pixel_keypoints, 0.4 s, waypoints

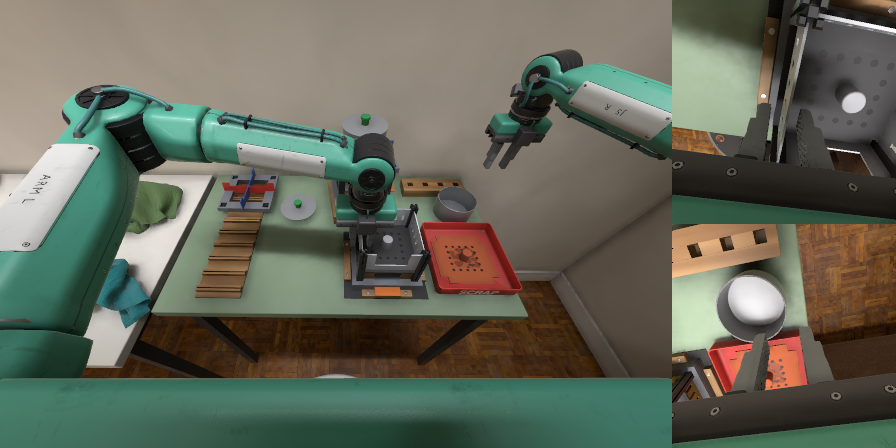R 413 -157 632, 0 63 77, 100 1 -1, 30. L 56 36 548, 0 63 77, 100 1 -1, 26. Base. Head 0 50. Camera 571, 0 -64 -77

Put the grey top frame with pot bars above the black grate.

R685341500 L524429418536496432502495432 B500500500
